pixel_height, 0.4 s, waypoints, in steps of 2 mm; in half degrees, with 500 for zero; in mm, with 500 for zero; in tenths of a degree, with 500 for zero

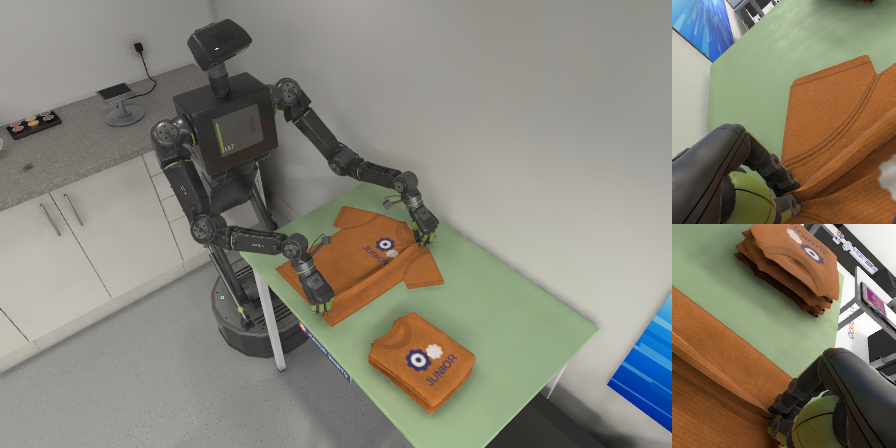R -87 1165 882, 0 100 1, 62 1 -78, 0, tips 16 37 125, 21 51 126, 5 50 126, -12 47 122, -28 49 110. L 243 1165 1144, 0 100 0, -63 0 78, 0, tips 15 -36 125, 21 -51 126, 7 -51 125, -12 -47 122, -27 -49 110. Base. Camera 1986, -3 68 73, 100 4 0

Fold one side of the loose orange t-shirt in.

R323295438495500496500t505542475i497474487m500487493r500501500l500500500 L421232436496500496501t506455474i496526486m498512494r500500500l500500500 B500500500
